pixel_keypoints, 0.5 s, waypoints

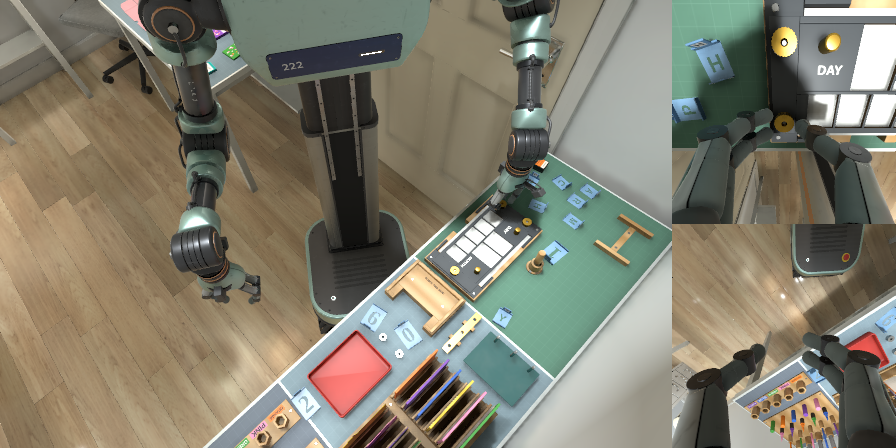R -213 158 935, 10 49 87, 99 -15 -2, 41, tips 0 -30 145, 12 28 147, -12 28 147. L 450 -62 1162, 10 49 87, -77 59 -24, 24, tips 0 21 145, 12 -20 146, -12 -20 147. Base. Camera 1069, -10 -49 -87

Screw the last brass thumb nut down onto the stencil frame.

R384575500387609500417603500t500500500i500500500m500500500 L676426499664472497665457502t500500500i500500500m500500500 B500500500
